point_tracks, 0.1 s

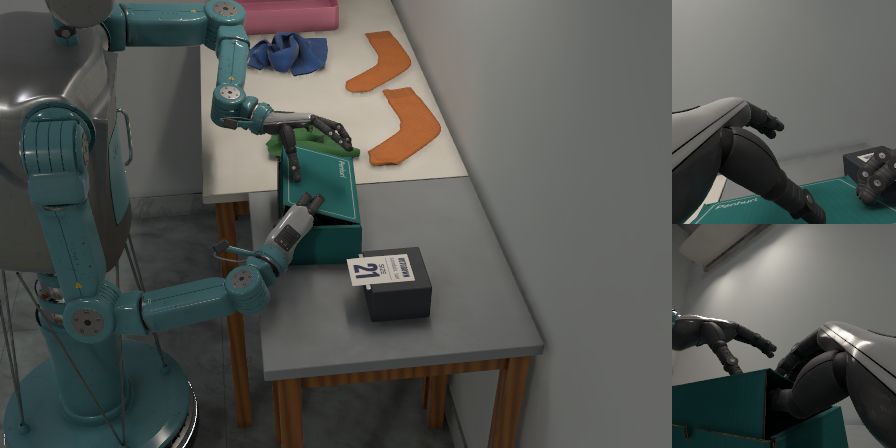R -63 -38 1693, 19 -42 89, 66 -62 -43, 10, tips 12 35 123, 20 57 124, 3 63 123. L -29 -123 1728, 51 86 -5, -85 52 12, 96, tips 17 11 124, 21 -106 124, 4 -106 125. Base. Camera 1119, 0 -80 -60
0: (287.4, 229.4, 1.587)
1: (297.0, 207.9, 1.700)
2: (307.1, 198.0, 1.687)
3: (0.012, 0.035, 0.123)
4: (0.020, 0.057, 0.124)
5: (0.003, 0.063, 0.123)
10: (288.8, 108.1, 1.734)
11: (295.2, 175.7, 1.735)
12: (345.3, 144.6, 1.721)
13: (0.017, 0.011, 0.124)
14: (0.021, -0.106, 0.124)
15: (0.004, -0.106, 0.125)
base: (0.000, 0.000, 0.000)

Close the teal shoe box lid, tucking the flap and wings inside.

0: (287.0, 242.3, 1.553)
1: (296.6, 219.8, 1.667)
2: (307.3, 209.3, 1.654)
3: (0.013, 0.035, 0.122)
4: (0.020, 0.058, 0.124)
5: (0.004, 0.064, 0.123)
10: (288.6, 108.8, 1.734)
11: (295.3, 176.4, 1.736)
12: (345.2, 145.1, 1.721)
13: (0.015, 0.013, 0.123)
